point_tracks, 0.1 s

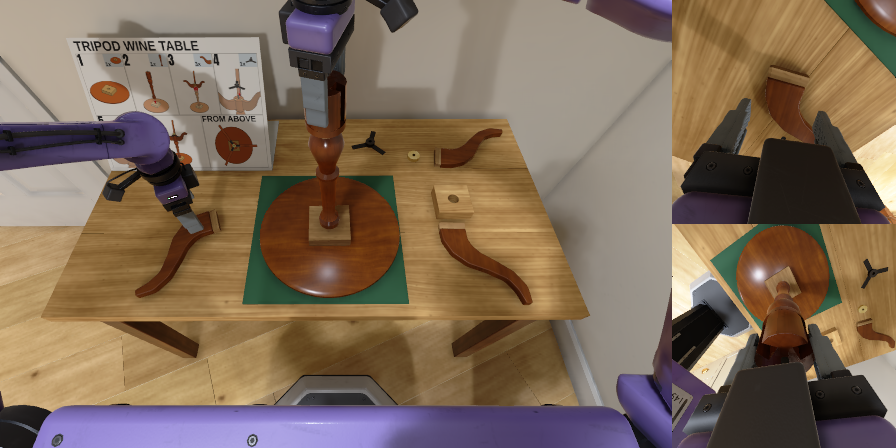R -14 -170 443, 0 53 85, 30 -81 50, 59. L -314 -28 691, 0 53 85, 43 76 -48, 80. Base. Head 0 58. Camera 639, 0 -53 -85
0: (321.3, 3.0, 0.341)
1: (315.2, 118.2, 0.423)
2: (333.3, 82.8, 0.463)
10: (164.1, 173.0, 0.590)
11: (194.4, 227.9, 0.667)
12: (184.5, 193.3, 0.715)
base: (0.000, 0.000, 0.000)
head: (0.001, 1.011)

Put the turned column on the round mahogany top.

0: (319.3, 3.1, 0.341)
1: (303.5, 110.8, 0.431)
2: (341.7, 89.3, 0.455)
10: (163.7, 173.1, 0.590)
11: (194.1, 228.0, 0.667)
12: (184.3, 193.3, 0.716)
